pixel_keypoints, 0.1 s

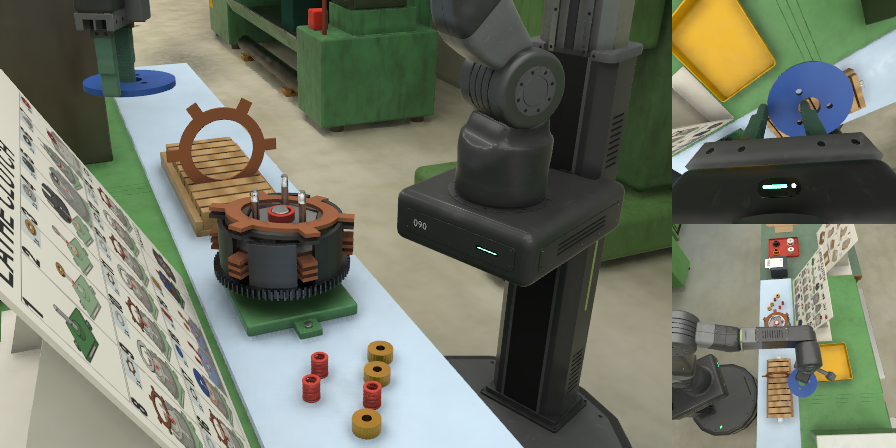R -277 -182 944, 0 91 42, 9 -42 90, 46. Base. Camera 429, 0 -90 -43

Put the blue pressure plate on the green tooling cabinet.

R251190546256336551272317539 B500500500
